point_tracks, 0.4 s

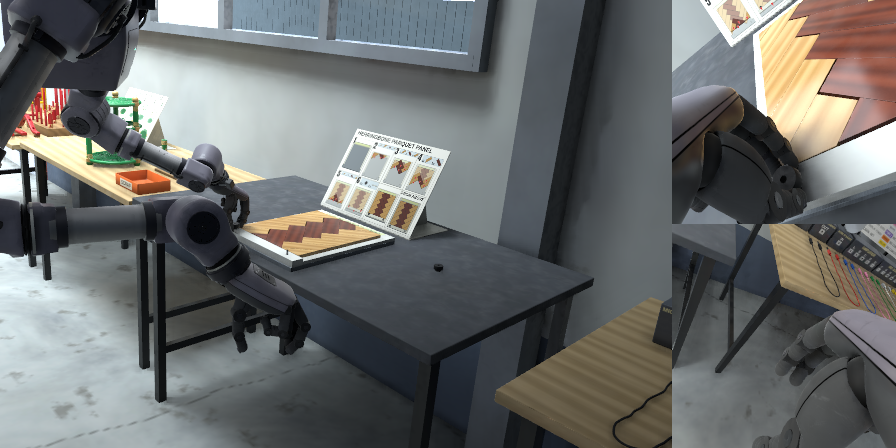R -105 181 947, -8 95 30, 97 0 24, 56, tips 15 11 124, 24 82 125, 5 82 125, -11 40 66, -27 38 59. L -288 -1 1787, -8 95 30, -58 20 -79, 18, tips 15 -30 124, 22 -62 125, 5 -64 125, -12 -41 58, -27 -38 54. Base. Camera 613, 7 -95 -30
0: (269.0, 268.8, 0.911)
1: (240.4, 343.2, 0.938)
2: (290.3, 341.0, 0.956)
3: (0.015, 0.011, 0.124)
4: (0.024, 0.082, 0.125)
5: (0.005, 0.082, 0.125)
6: (-0.011, 0.040, 0.066)
7: (-0.027, 0.038, 0.059)
10: (236.0, 182.2, 1.750)
11: (229.8, 224.2, 1.772)
12: (239.1, 221.5, 1.802)
13: (0.015, -0.030, 0.124)
14: (0.022, -0.062, 0.125)
15: (0.005, -0.064, 0.125)
16: (-0.012, -0.041, 0.058)
17: (-0.027, -0.038, 0.054)
base: (0.000, 0.000, 0.000)

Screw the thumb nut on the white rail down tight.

0: (268.9, 268.7, 0.911)
1: (240.2, 343.2, 0.938)
2: (290.4, 341.0, 0.956)
4: (0.023, 0.082, 0.125)
10: (234.9, 182.0, 1.750)
11: (229.9, 222.8, 1.784)
12: (238.0, 222.5, 1.791)
13: (0.016, -0.044, 0.120)
14: (0.021, -0.054, 0.123)
15: (0.005, -0.057, 0.122)
16: (-0.012, -0.042, 0.056)
17: (-0.027, -0.040, 0.051)
